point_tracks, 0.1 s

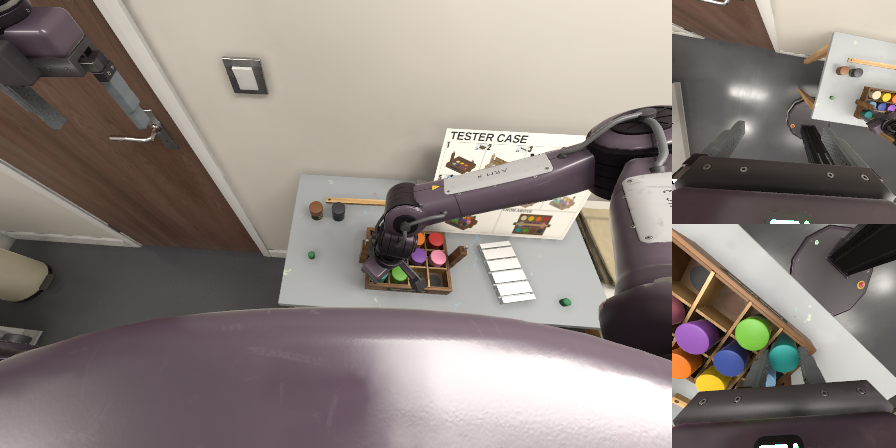R 115 125 694, 0 46 89, -75 59 -31, 40. L -333 -147 367, 0 47 88, 100 0 0, 110. Base. Head 0 62. Camera 728, 0 -47 -88
0: (386.8, 254.5, 0.587)
1: (386.8, 263.6, 0.703)
2: (370.8, 278.2, 0.684)
10: (-2.9, 16.6, 0.260)
11: (141.8, 116.8, 0.366)
12: (48.1, 116.9, 0.367)
base: (0.000, 0.000, 0.000)
head: (0.000, 1.083)

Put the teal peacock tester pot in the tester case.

0: (386.9, 254.6, 0.587)
1: (388.9, 261.7, 0.706)
2: (368.6, 280.3, 0.682)
10: (-2.6, 16.5, 0.260)
11: (142.0, 116.9, 0.366)
12: (48.1, 116.8, 0.366)
head: (0.002, 1.081)
